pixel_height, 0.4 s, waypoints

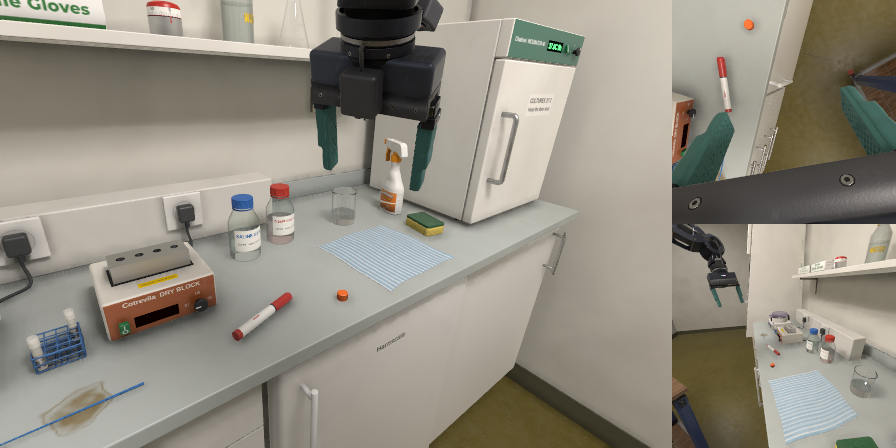R 44 93 379, 8 94 33, 91 7 -42, 91. Camera 404, 2 40 92, 100 -5 0

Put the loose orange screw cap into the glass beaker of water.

R374191271517464493492
